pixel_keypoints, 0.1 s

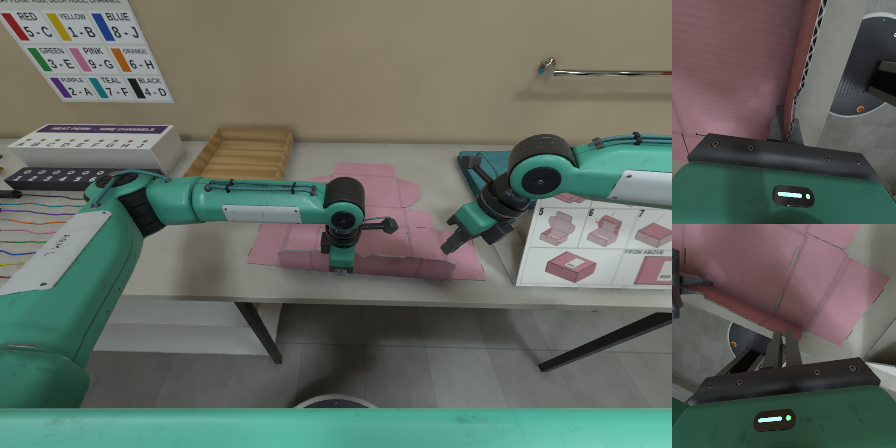R 232 46 503, -24 61 76, 86 -22 46, 6. L 15 106 579, 0 68 74, -9 73 -67, 3. Base. Head 0 47. Camera 510, 0 -68 -73

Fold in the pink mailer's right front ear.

R661500473617558483625558467 L506522520505574520506564512 B500500500
